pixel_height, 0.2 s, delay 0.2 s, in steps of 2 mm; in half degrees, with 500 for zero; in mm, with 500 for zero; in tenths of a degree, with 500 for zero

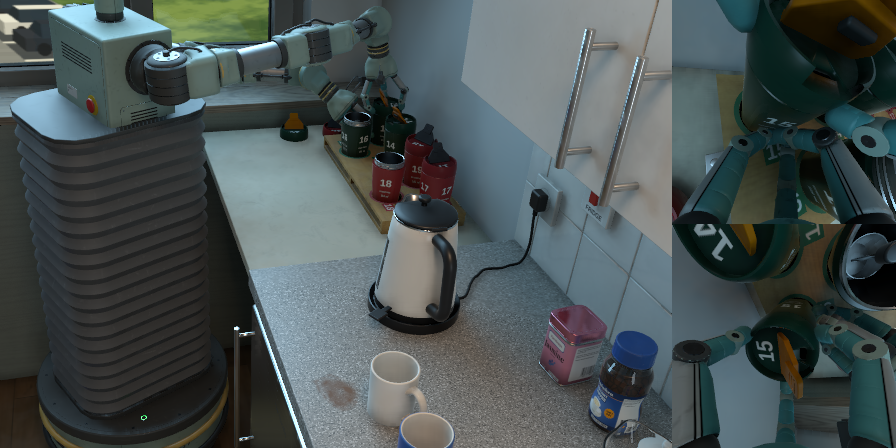R 196 825 2081, 23 97 6, -82 16 54, 75, tips 0 -48 146, 41 21 146, -35 25 145. L 160 907 2068, 78 57 -26, 32 -72 -62, 4, tips 0 -6 137, -5 -15 145, -8 1 148. Base. Camera 1827, 3 51 86, 100 -6 0

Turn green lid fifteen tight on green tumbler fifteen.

R385106496499520501485t500531492i462481486m531477487 L374131460501500498496t500509508i500517497m512502495 B500500500
